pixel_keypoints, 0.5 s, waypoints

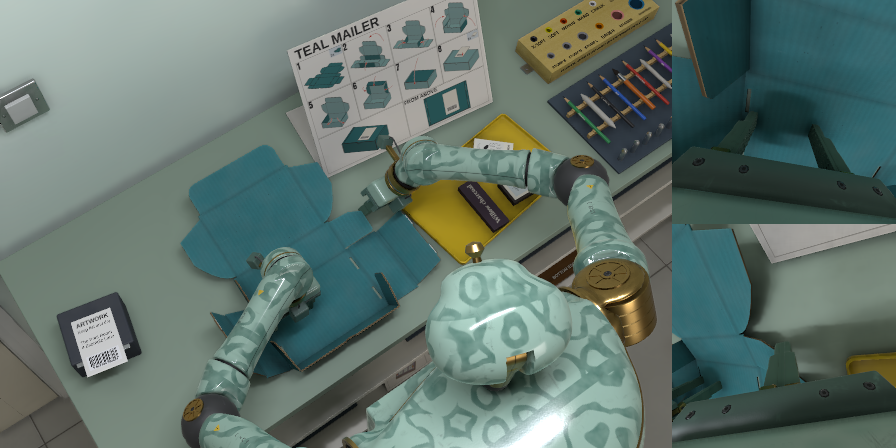R 61 -30 1743, -49 42 76, 69 -35 63, 0. L -88 175 1659, -1 43 90, 83 -50 25, 72. Base. Camera 1570, -1 -46 -89

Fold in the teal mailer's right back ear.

R550449478512495473518490475 L452606507474619506434656506 B500500500
